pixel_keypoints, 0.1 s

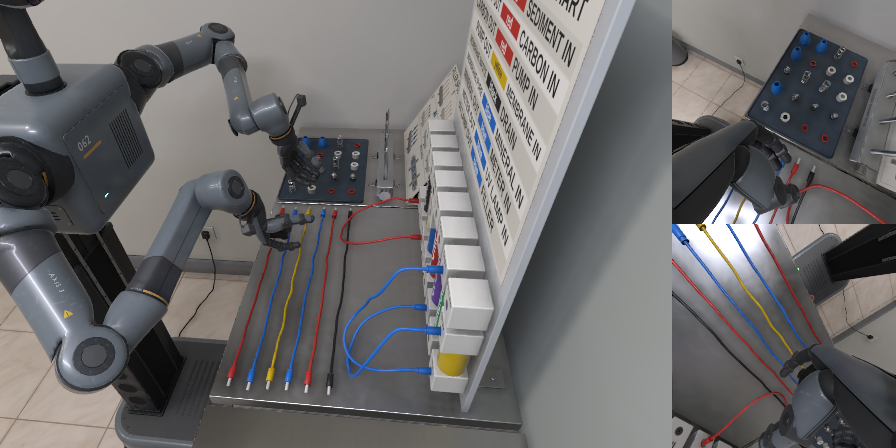R -81 17 941, 89 5 45, -40 56 72, 51, tips 17 -1 124, 27 88 124, 6 44 75, -13 40 67. L -52 -140 1122, 75 62 25, 45 -19 -87, 29, tips 17 -24 124, 26 -70 125, 6 -70 125, -15 -70 121. Base. Camera 791, -3 -74 -67

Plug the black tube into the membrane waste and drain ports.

R409501502466502493459518489t500510491i499490487m500500500r500500500 L445378498483418499476427498t500500500i500500500m500500500r500501500 B500500500
